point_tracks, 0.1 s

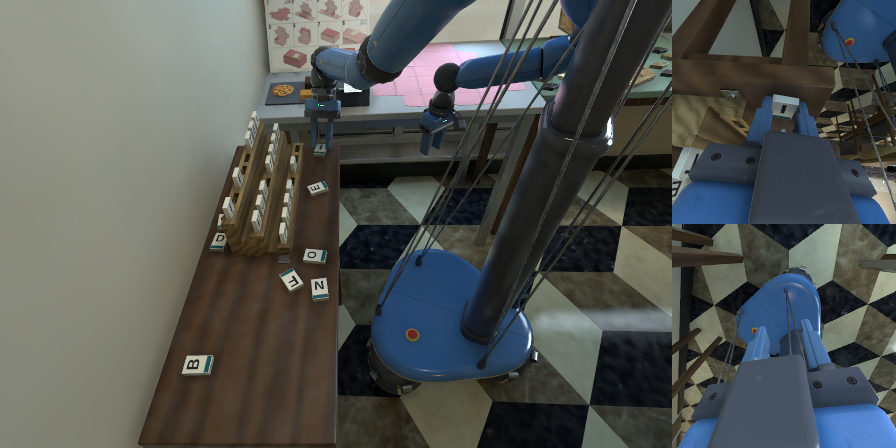R 294 -238 1135, -2 66 75, 81 -43 40, 44. L -43 -234 1067, -6 95 30, 98 12 -17, 31. Base. Camera 1489, -5 -68 -73
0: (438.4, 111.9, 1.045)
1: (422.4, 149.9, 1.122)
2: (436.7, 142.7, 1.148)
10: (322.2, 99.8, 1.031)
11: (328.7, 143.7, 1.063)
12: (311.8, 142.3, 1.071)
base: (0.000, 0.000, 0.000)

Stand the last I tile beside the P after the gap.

0: (438.4, 111.9, 1.045)
1: (422.4, 149.9, 1.122)
2: (436.8, 142.7, 1.147)
10: (323.7, 96.2, 1.019)
11: (326.1, 140.5, 1.056)
12: (314.0, 139.1, 1.059)
